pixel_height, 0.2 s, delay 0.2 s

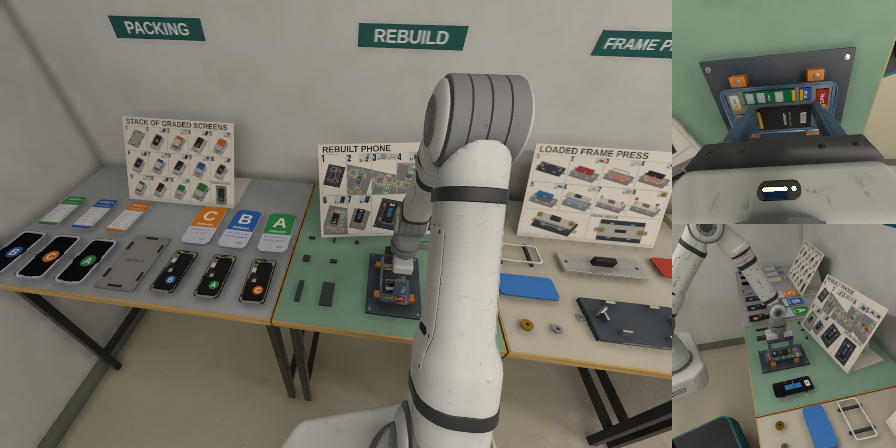R 169 696 514, -1 100 2, -14 2 -99, 79. Base. Camera 739, 0 69 73, 100 0 0

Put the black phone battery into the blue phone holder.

R395278040500500500497 B500500500
